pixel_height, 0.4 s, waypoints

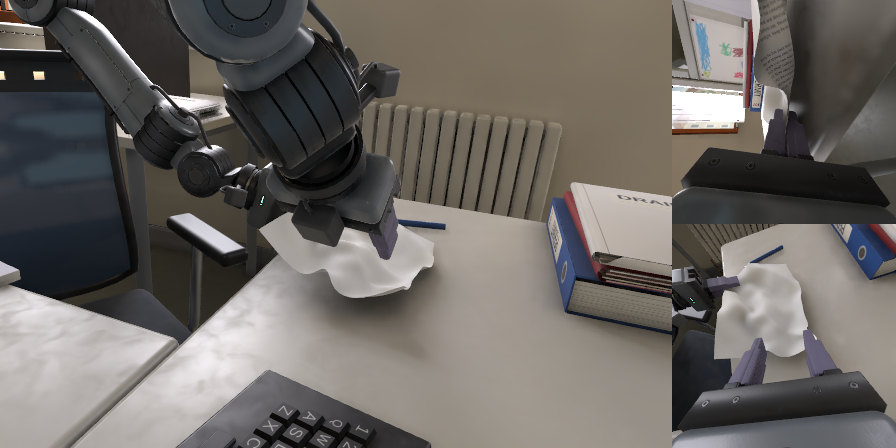R 35 189 464, 28 70 66, 91 3 -42, 53. L 16 273 712, 95 26 -18, -26 96 5, 6. Base. Camera 291, 3 36 93, 100 -7 0

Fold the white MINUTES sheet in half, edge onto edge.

R355219111498486499507 L332221017500500500494 B500500500
